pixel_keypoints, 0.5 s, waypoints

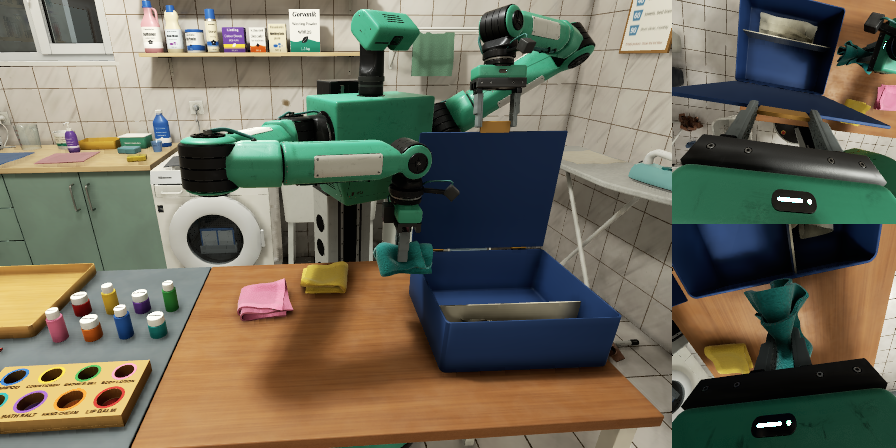R 141 63 854, -1 92 40, 4 40 -92, 19. L 368 -235 909, 1 99 16, -100 2 -4, 70. Base. Camera 1391, 0 -92 -39

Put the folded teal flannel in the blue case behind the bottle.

R609455529601527523605536530 L660264500641346500675345499 B500500500
